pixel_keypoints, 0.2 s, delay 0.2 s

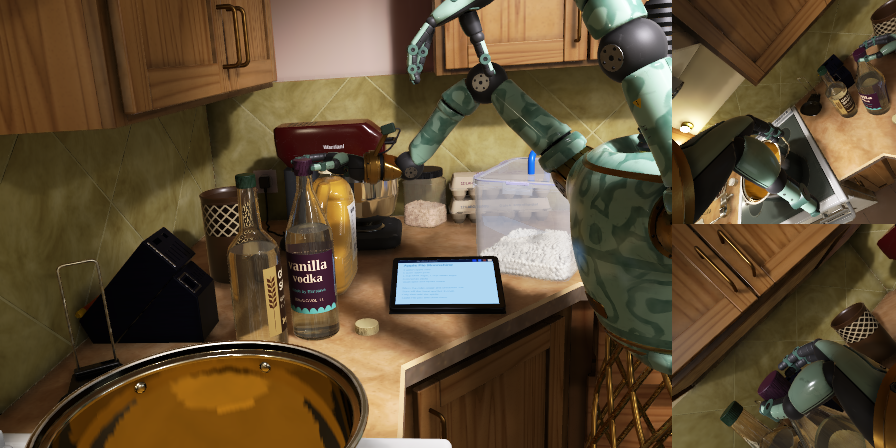R -57 -110 1186, -79 17 -59, -62 -16 77, 45, tips 12 10 105, 18 68 106, 3 68 105. L 154 -201 837, 7 96 26, 100 -8 2, 81, tips 13 10 103, 18 -89 104, 3 -89 105. Camera 1448, -7 -96 -26

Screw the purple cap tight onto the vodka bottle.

R504399520480413508455411494t500500500i500500500m500501500 L612136500651269500577277500
